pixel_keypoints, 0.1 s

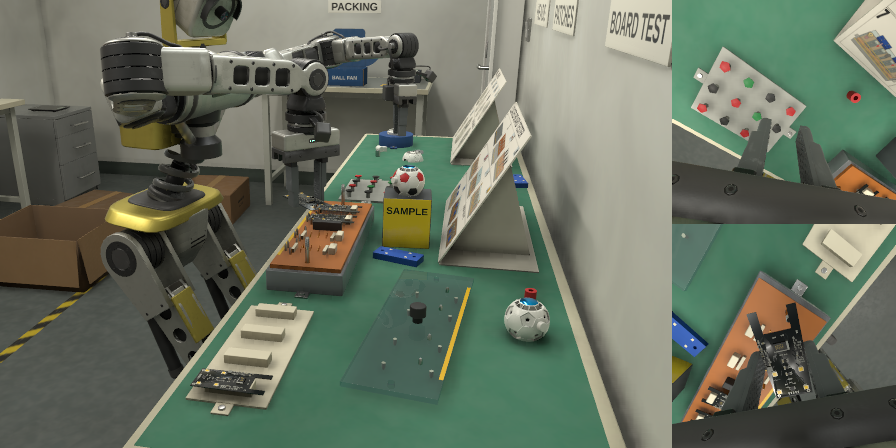R -52 -47 1115, -1 94 33, -83 18 -53, 42. L 163 -241 1610, -1 94 33, 21 33 -92, 28. Base. Camera 1291, 0 -94 -33

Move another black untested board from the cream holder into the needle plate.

R477377549486467551469477544 L564288500 B500500500
